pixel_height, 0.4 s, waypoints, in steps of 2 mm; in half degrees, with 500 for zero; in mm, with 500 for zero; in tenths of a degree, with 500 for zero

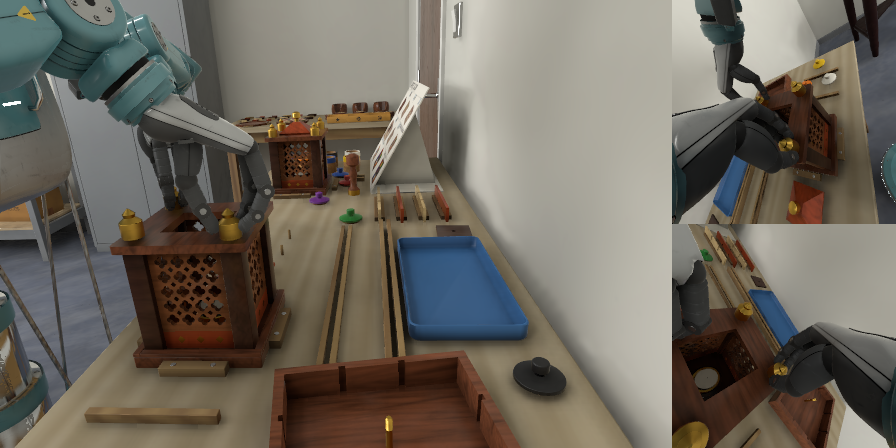R -127 154 454, 0 100 0, 94 0 35, 17, tips 15 31 124, 24 63 125, 6 63 125. L -231 157 574, 0 100 0, -57 -1 82, 17, tips 15 -31 124, 24 -63 125, 6 -63 125. Base. Camera 1153, -2 34 94, 100 5 0

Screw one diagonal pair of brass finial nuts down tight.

R227219500500509500485t501517495i498492498m500491496 L171195498500500500485t502482494i499508498m500507497 B500500500
